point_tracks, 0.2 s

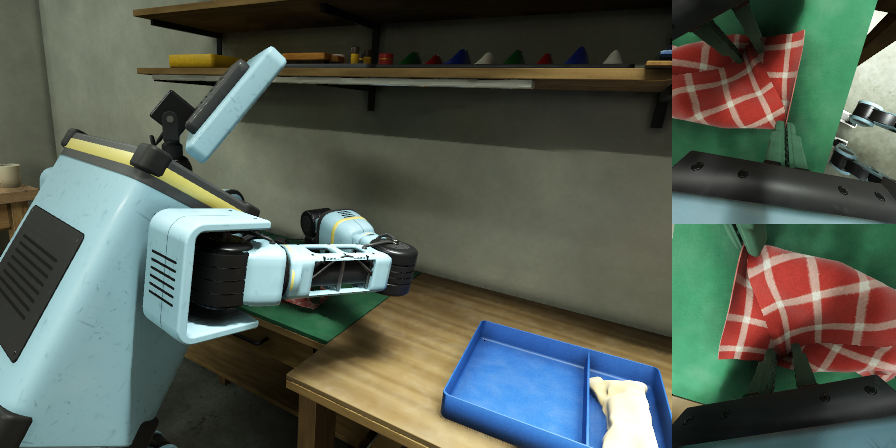R -56 194 1163, -5 95 30, -12 -30 95, 22. L -178 185 1143, 29 92 24, -50 37 -78, 2. Base. Camera 513, 5 -96 -27
0: (315.9, 253.5, 1.127)
1: (314.9, 298.6, 1.143)
2: (313.7, 291.5, 1.183)
10: (252.5, 251.6, 1.114)
11: (265.3, 294.7, 1.134)
12: (270.4, 290.6, 1.151)
base: (0.000, 0.000, 0.000)

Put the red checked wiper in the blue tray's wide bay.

0: (316.2, 254.7, 1.124)
1: (315.0, 299.3, 1.143)
2: (313.9, 293.1, 1.177)
10: (252.5, 251.6, 1.114)
11: (265.6, 294.5, 1.135)
12: (270.3, 290.8, 1.151)
